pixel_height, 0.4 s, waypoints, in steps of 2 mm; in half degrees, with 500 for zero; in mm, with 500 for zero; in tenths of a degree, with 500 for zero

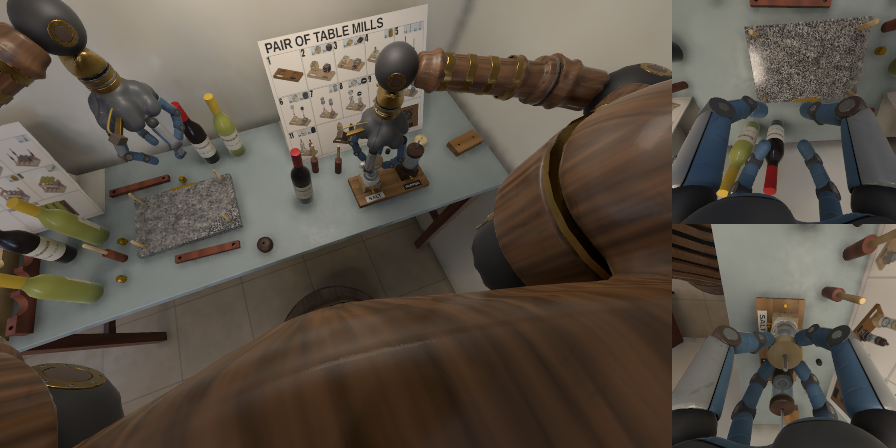R 115 607 457, 0 100 0, 39 0 92, 48, tips 0 -33 179, 35 -1 178, 1 34 178, -32 0 179. L -445 522 435, 0 100 0, -49 0 -87, 68, tips 0 44 179, 44 0 179, 0 -44 179, -44 0 179. Base. Camera 1621, 0 92 38, 100 0 0

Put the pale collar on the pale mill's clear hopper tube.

R373161503500500500485t500508497i488500495m499489496r511500496 L164145550t500500500i500500500m500500500r500500500 B500500500
